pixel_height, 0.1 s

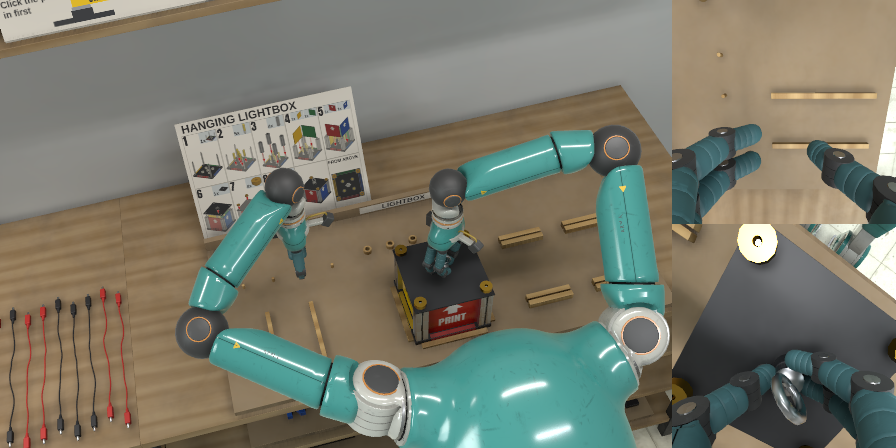R 120 1380 1006, 0 100 -1, -64 -1 -77, 11, tips 0 -14 145, 12 9 145, -12 18 147. L -181 1344 999, 0 100 0, 18 0 -98, 34, tips 0 26 146, 12 -25 147, -12 -25 146. Base. Camera 1549, -6 77 63, 100 8 0

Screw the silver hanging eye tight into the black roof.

R443262171501500501496t500499500i500501500m500501500 L298262205500500500499t500500500i500500500m500500500 B500500500
